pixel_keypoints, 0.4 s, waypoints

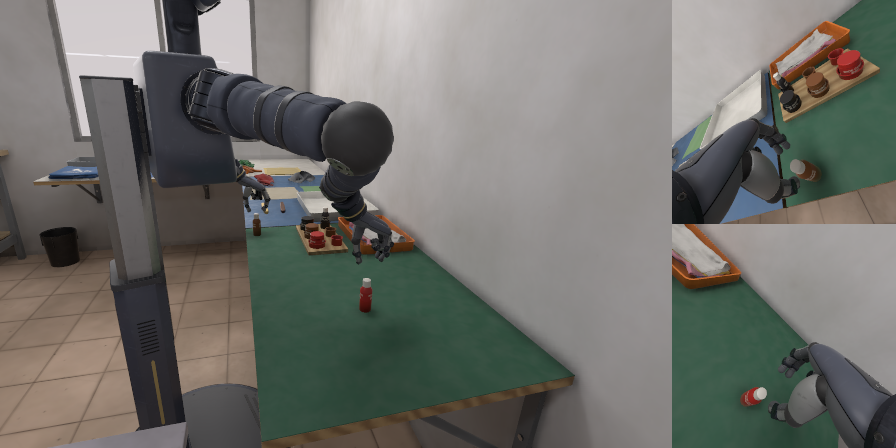R 85 83 891, -3 95 32, 90 -11 41, 44, tips 15 18 124, 23 76 125, 6 77 126, -10 40 66, -21 39 60. L -318 -63 1409, -2 95 32, -90 12 -41, 43, tips 15 -18 124, 23 -76 126, 7 -75 125, -10 -40 66, -21 -39 60. Base. Camera 522, 3 -95 -33

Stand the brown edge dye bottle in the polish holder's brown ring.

R535480500520550498544545502t500499500i500500500m500500499r500500500l500500500 L419438505414483507426481503t500492499i500506499m500504499r500499499l500500499
